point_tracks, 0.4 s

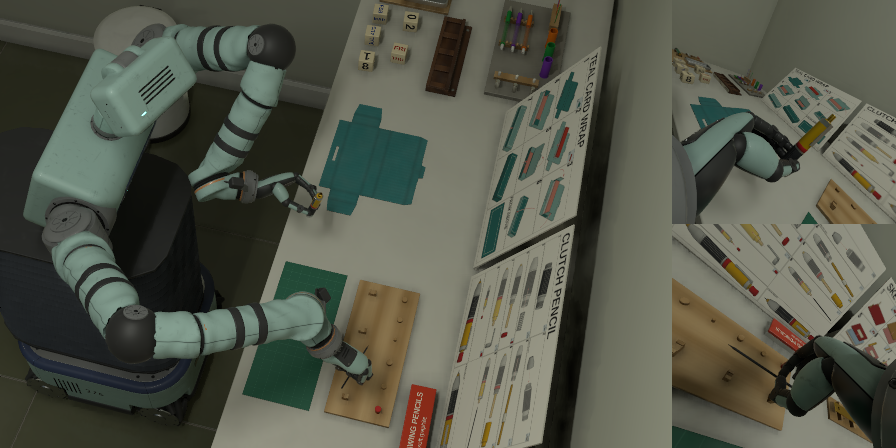R 29 278 1855, -2 52 85, 89 41 -22, 0, tips 15 32 90, 16 43 91, 6 37 57. L -49 -34 1982, 74 66 -9, -63 65 -42, 10, tips 12 -28 104, 17 -50 105, 3 -50 104. Base. Camera 1777, 2 -53 -84
0: (353.5, 347.1, 1.753)
1: (346.1, 371.6, 1.857)
2: (355.8, 376.4, 1.853)
3: (0.015, 0.032, 0.090)
4: (0.016, 0.043, 0.091)
5: (0.006, 0.037, 0.057)
10: (265.3, 165.6, 1.993)
11: (305.3, 210.7, 1.976)
12: (315.2, 200.9, 1.988)
13: (0.012, -0.028, 0.104)
14: (0.017, -0.050, 0.105)
15: (0.003, -0.050, 0.104)
base: (0.000, 0.000, 0.000)

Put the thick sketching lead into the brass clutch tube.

0: (345.7, 329.8, 1.730)
1: (345.0, 338.4, 1.847)
2: (351.6, 347.4, 1.841)
3: (0.015, 0.034, 0.089)
4: (0.016, 0.041, 0.090)
5: (0.006, 0.037, 0.058)
10: (265.3, 165.5, 1.993)
11: (306.9, 208.9, 1.978)
12: (313.5, 202.4, 1.986)
13: (0.015, -0.050, 0.095)
14: (0.017, -0.035, 0.099)
15: (0.004, -0.043, 0.101)
